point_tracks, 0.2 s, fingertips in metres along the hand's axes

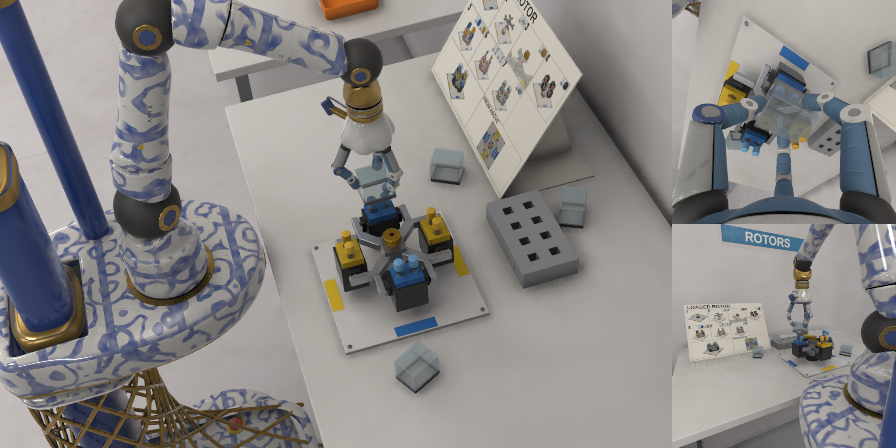R 64 -81 1801, 11 68 73, 95 -28 11, 47, tips 0 -31 145, 28 16 146, -28 16 146. Base. Camera 2358, -11 -68 -73
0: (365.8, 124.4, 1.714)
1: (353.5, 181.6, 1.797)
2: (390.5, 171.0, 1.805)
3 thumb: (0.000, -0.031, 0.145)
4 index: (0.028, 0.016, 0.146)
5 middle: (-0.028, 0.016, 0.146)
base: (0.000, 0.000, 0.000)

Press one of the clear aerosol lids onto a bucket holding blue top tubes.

0: (367.7, 126.0, 1.718)
1: (359.0, 182.0, 1.802)
2: (387.9, 174.1, 1.808)
3 thumb: (0.000, -0.009, 0.136)
4 index: (-0.003, 0.001, 0.130)
5 middle: (0.002, -0.001, 0.130)
